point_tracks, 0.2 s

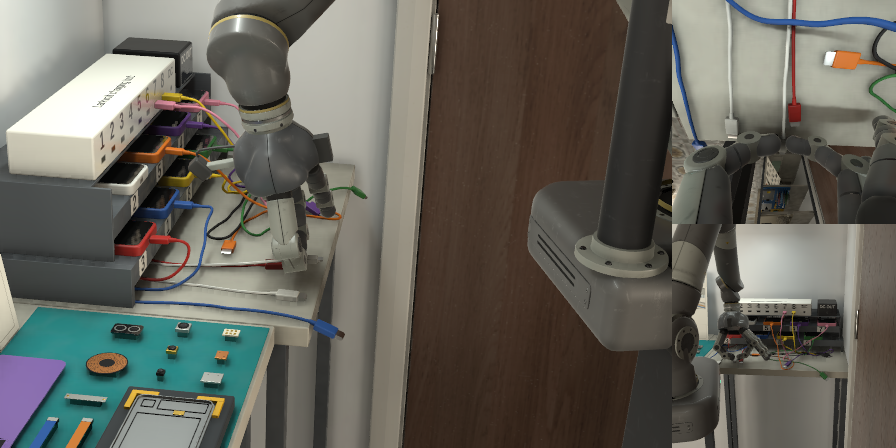R -45 40 1289, 18 88 44, 4 -45 89, 5, tips 0 -16 158, 30 116 164, 0 12 159, -30 115 165. Base. Camera 1415, 4 -92 -39
0: (277.9, 166.7, 1.237)
1: (297.6, 260.6, 1.278)
2: (299.0, 250.8, 1.301)
3: (0.000, -0.016, 0.158)
4: (0.030, 0.116, 0.164)
5: (0.000, 0.012, 0.159)
6: (-0.030, 0.115, 0.165)
base: (0.000, 0.000, 0.000)

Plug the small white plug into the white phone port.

0: (275.4, 164.0, 1.228)
1: (297.7, 254.9, 1.278)
2: (298.2, 246.4, 1.295)
3: (0.000, -0.011, 0.156)
4: (0.030, 0.108, 0.169)
5: (0.000, 0.005, 0.156)
6: (-0.030, 0.108, 0.170)
